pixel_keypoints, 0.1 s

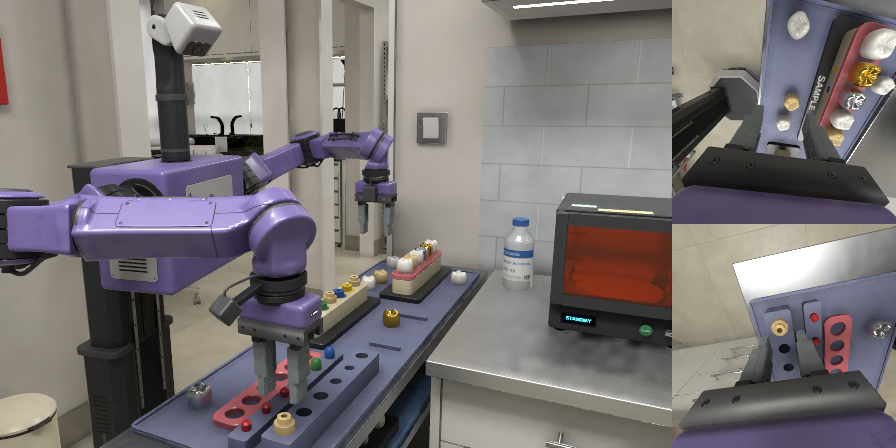R -68 207 704, 1 98 22, -89 -9 44, 36. L 101 14 1402, 1 98 21, 89 8 -44, 55. Base. Camera 445, -1 -98 -21

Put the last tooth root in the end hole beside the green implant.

R444623491466766490429751490 L539437500 B500500500
